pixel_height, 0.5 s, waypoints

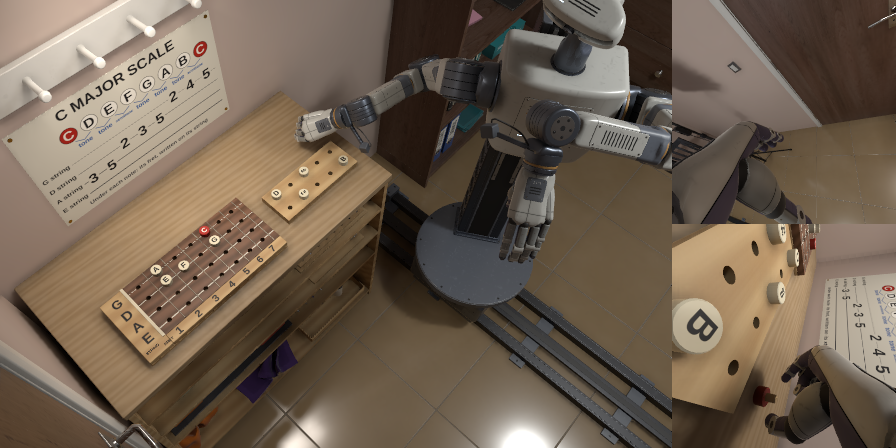R -72 1356 1113, -37 71 60, -85 0 -53, 29, tips 15 16 124, 15 77 126, 7 43 74, -10 40 66, -22 39 60. L 344 969 559, 0 100 0, 22 0 98, 96, tips 15 12 123, 21 -106 124, 4 -106 125, -13 -107 122, -28 -104 102. Base. Camera 1400, 1 86 51, 100 -1 0

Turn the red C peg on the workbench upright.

R304132032500500500492t500505500i500494500m500500500l500500500 L508228431 B500500500
